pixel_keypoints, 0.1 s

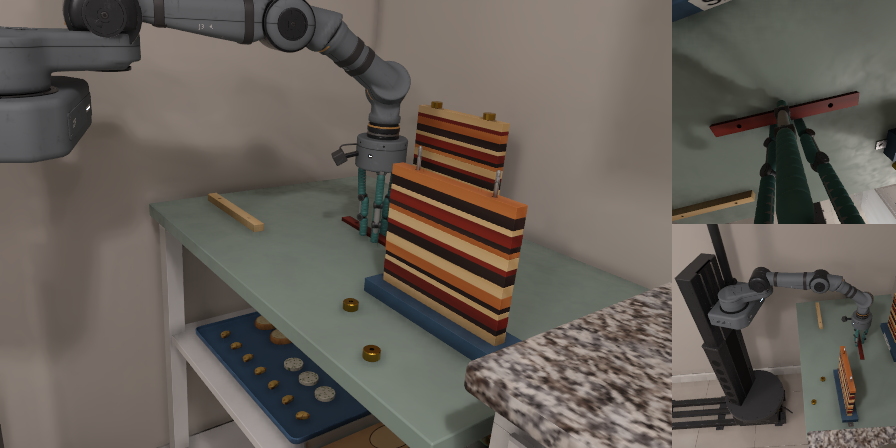R 78 15 1234, -7 94 34, 87 22 -44, 32. Base. Camera 442, 5 -94 -34

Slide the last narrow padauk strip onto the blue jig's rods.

R543412494527493493547500496 B500500500
